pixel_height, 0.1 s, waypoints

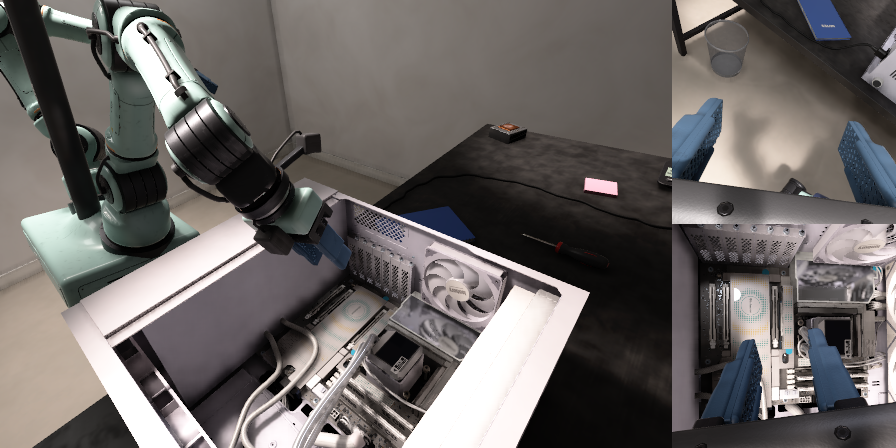R -37 327 388, 44 87 22, 80 -27 -53, 39. L -395 256 1049, 78 57 -25, -22 -12 -97, 94. Camera 570, -4 58 81, 100 8 0

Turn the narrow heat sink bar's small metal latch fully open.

R336279203490482511492 L202090314
